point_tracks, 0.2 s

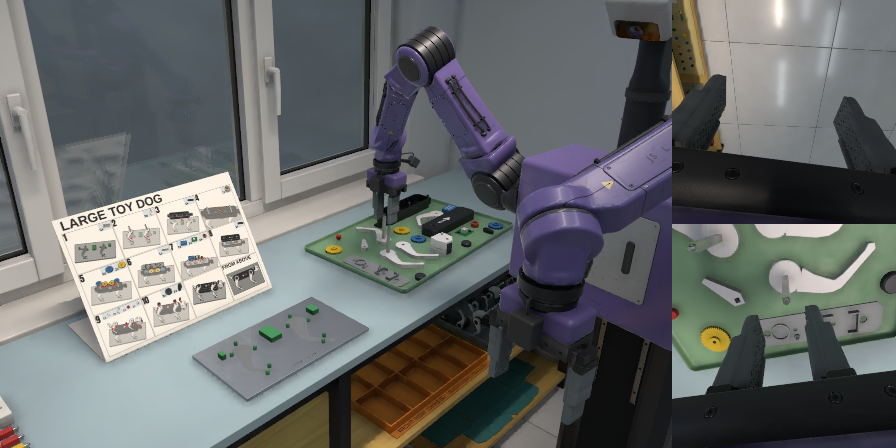R 128 -21 1558, 1 91 40, 70 28 -65, 37. L 237 195 722, 1 91 41, 60 32 -73, 94. Base. Camera 1461, -1 -91 -41
0: (385.7, 170.8, 1.509)
1: (376.2, 211.8, 1.576)
2: (392.8, 217.9, 1.539)
10: (546.5, 299.1, 0.673)
11: (575.3, 411.6, 0.680)
12: (495.2, 362.0, 0.764)
base: (0.000, 0.000, 0.000)

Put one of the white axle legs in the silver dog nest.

0: (388.9, 170.9, 1.512)
1: (379.5, 211.8, 1.579)
2: (396.1, 217.8, 1.542)
10: (546.4, 299.5, 0.673)
11: (575.2, 412.1, 0.680)
12: (495.1, 362.4, 0.763)
